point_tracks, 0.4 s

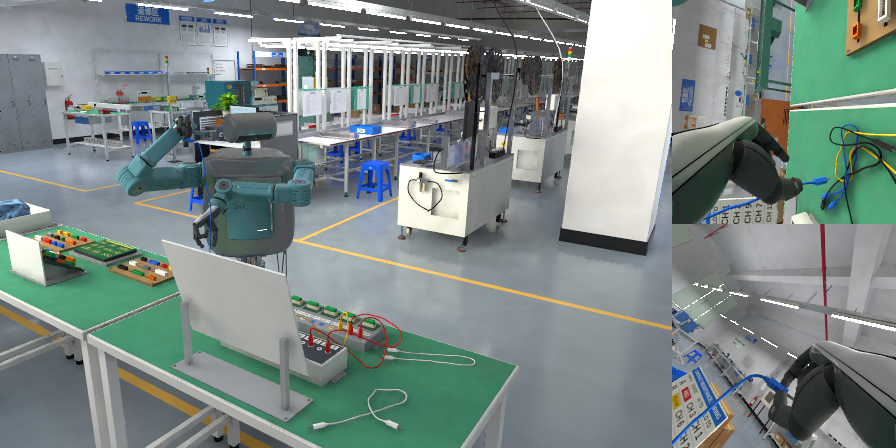R -499 -273 1758, 15 78 -60, 12 -62 -77, 1, tips 18 35 106, 19 55 108, 7 45 62. L -465 72 1936, 27 93 -25, 88 -13 45, 15, tips 15 -25 124, 15 -68 125, 6 -43 74. Base. Camera 832, 1 -96 -28
0: (184.4, 116.0, 1.831)
1: (183.9, 142.4, 1.766)
2: (183.3, 137.8, 1.750)
3: (0.018, 0.035, 0.106)
4: (0.019, 0.055, 0.108)
5: (0.007, 0.045, 0.062)
10: (200.0, 212.3, 1.966)
11: (211.6, 242.2, 1.944)
12: (201.9, 243.7, 1.928)
13: (0.015, -0.025, 0.124)
14: (0.015, -0.068, 0.125)
15: (0.006, -0.043, 0.074)
base: (0.000, 0.000, 0.000)

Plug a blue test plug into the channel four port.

0: (184.3, 116.1, 1.830)
1: (183.8, 142.4, 1.765)
2: (183.2, 137.9, 1.750)
3: (0.020, 0.051, 0.098)
4: (0.023, 0.038, 0.093)
10: (194.5, 230.2, 1.938)
11: (209.7, 259.6, 1.926)
12: (200.6, 261.8, 1.903)
15: (0.006, -0.044, 0.073)
